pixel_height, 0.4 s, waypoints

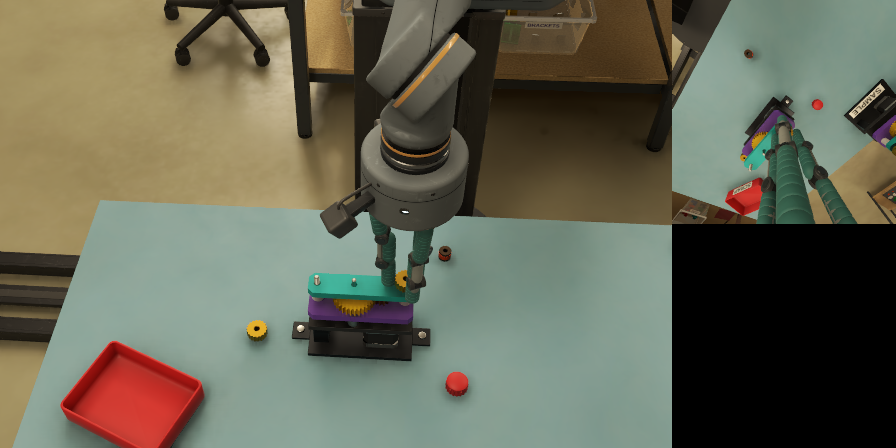R 62 737 552, 0 100 1, 98 0 -22, 24. Base. Camera 857, -2 76 65, 100 2 0

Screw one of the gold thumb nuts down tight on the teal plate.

R406276121500491500511
